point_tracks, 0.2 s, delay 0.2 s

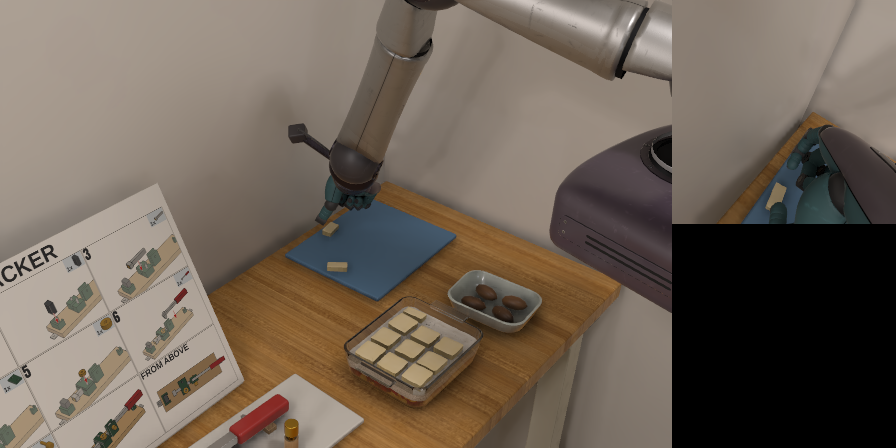R -11 -21 1638, -35 68 64, 40 -51 76, 23, tips 17 21 106, 17 73 107, 6 44 74, -10 40 66, -21 39 59. Camera 935, 3 -83 -55
0: (354.6, 158.6, 1.561)
1: (323.3, 216.8, 1.621)
2: (333.7, 204.0, 1.654)
3: (0.017, 0.021, 0.106)
4: (0.017, 0.073, 0.107)
5: (0.006, 0.044, 0.074)
6: (-0.010, 0.040, 0.066)
7: (-0.021, 0.039, 0.059)

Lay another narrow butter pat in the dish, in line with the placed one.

0: (352.7, 171.3, 1.576)
1: (322.2, 227.9, 1.639)
2: (334.4, 216.0, 1.670)
